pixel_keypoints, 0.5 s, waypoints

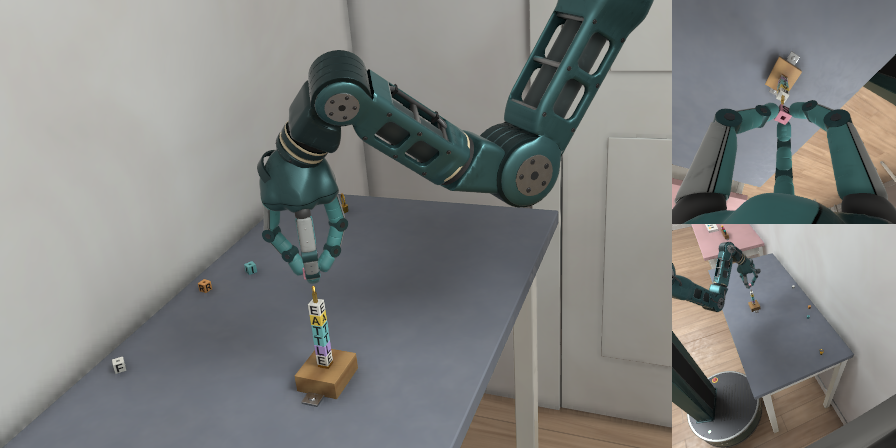R -31 53 969, 13 89 43, 90 8 -42, 16, tips 0 -16 152, 14 8 152, -14 8 152. Camera 644, -12 -89 -43

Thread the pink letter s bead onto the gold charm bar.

R464458513470583509484585515t500503499i495497498m506497497
